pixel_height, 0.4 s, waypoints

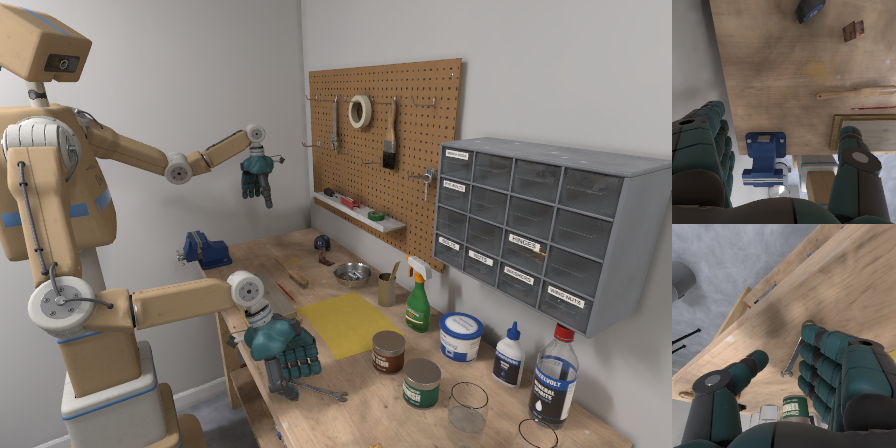R -112 668 726, 38 92 -6, 18 -1 98, 45, tips 0 -37 181, 43 34 184, 14 34 184, -14 34 184, -43 34 184. L -326 442 1539, 0 100 0, 49 0 -87, 156, tips 0 97 180, 43 -93 183, 14 -93 183, -14 -93 183, -43 -93 183. Camera 715, -1 35 94, 100 2 0

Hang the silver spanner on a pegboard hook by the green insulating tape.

R283373046500500500501t500499500i500502501m500500501r500500501l500500501 L260196273
